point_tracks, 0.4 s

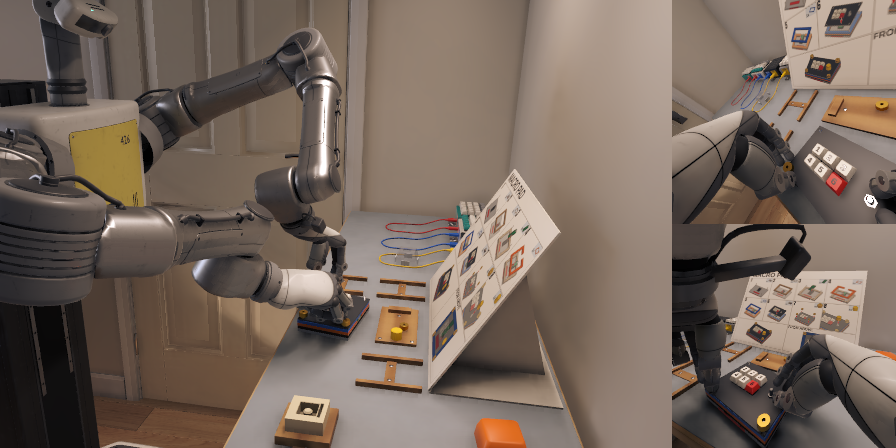R -15 156 956, 23 61 76, 97 -18 -16, 6, tips 17 40 134, 26 61 135, 7 62 135, -11 44 71. L -19 119 1070, -2 96 29, -64 21 -74, 16, tips 16 -34 134, 26 -65 136, 6 -67 136, -11 -47 60. Base. Camera 481, 2 -95 -30
0: (308.3, 274.8, 0.865)
1: (319.7, 312.5, 0.958)
2: (333.8, 310.3, 0.954)
3: (0.017, 0.040, 0.134)
4: (0.026, 0.061, 0.135)
5: (0.007, 0.062, 0.135)
6: (-0.011, 0.044, 0.071)
10: (326.4, 225.5, 1.034)
11: (319.2, 286.3, 1.056)
12: (331.1, 281.0, 1.083)
13: (0.016, -0.034, 0.134)
14: (0.026, -0.065, 0.136)
15: (0.006, -0.067, 0.136)
16: (-0.011, -0.047, 0.060)
base: (0.000, 0.000, 0.000)

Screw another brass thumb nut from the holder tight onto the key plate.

0: (309.3, 283.7, 0.870)
1: (312.3, 321.8, 0.965)
2: (341.5, 317.7, 0.957)
3: (0.013, 0.017, 0.137)
4: (0.026, 0.062, 0.135)
5: (0.006, 0.072, 0.139)
10: (328.2, 226.8, 1.035)
11: (328.8, 288.1, 1.056)
12: (325.1, 281.6, 1.085)
13: (0.016, -0.036, 0.134)
14: (0.025, -0.062, 0.136)
15: (0.006, -0.063, 0.136)
16: (-0.011, -0.043, 0.071)
base: (0.000, 0.000, -0.001)
